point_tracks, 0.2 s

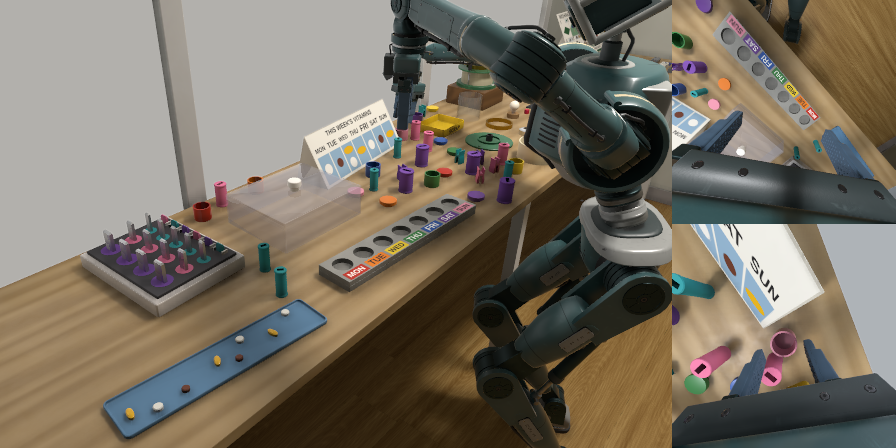R 222 -356 1844, -13 90 42, -57 -41 71, 54. L 137 -222 1109, 0 87 50, -16 49 -86, 110. Base. Camera 685, 0 -87 -50
0: (408.6, 79.3, 1.793)
1: (409.2, 118.8, 1.818)
2: (394.6, 112.6, 1.870)
10: (407.6, 50.5, 1.050)
11: (401.5, 122.9, 1.054)
12: (405.4, 102.0, 1.165)
base: (0.000, 0.000, 0.000)

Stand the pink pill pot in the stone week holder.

0: (408.9, 81.3, 1.796)
1: (408.1, 120.9, 1.818)
2: (395.2, 114.4, 1.874)
